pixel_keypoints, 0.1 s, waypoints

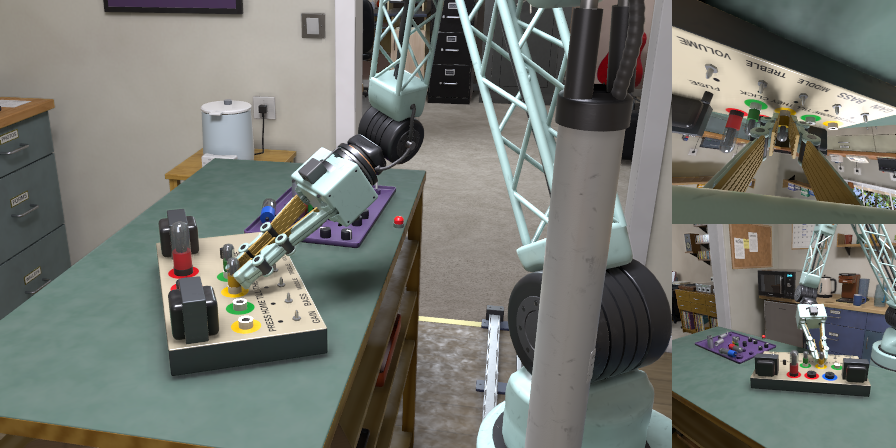R -147 73 1215, -71 68 -18, 50 32 -80, 19. Base. Camera 595, -1 -93 -37

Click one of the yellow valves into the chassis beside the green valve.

R462491500404559504415574497 B500500500
